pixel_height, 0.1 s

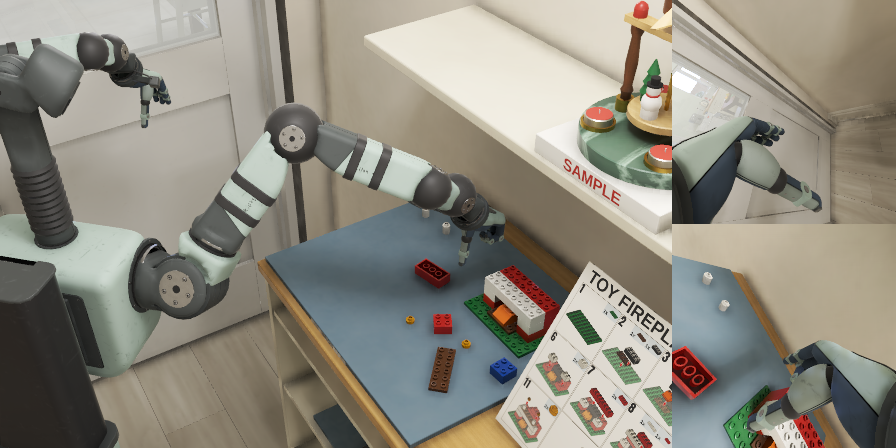R 211 950 1158, 0 100 1, 72 0 69, 55, tips 13 -8 104, 13 82 106, 5 37 63, -8 34 55. L -417 829 1498, 0 100 0, -28 0 -96, 81, tips 13 10 103, 18 -89 104, 3 -89 105, -11 -90 102. Base. Camera 1063, -3 61 80, 100 5 0

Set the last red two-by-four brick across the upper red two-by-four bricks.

R475246113505514504492t500508502i500497501m500500500r500500500 B500500500
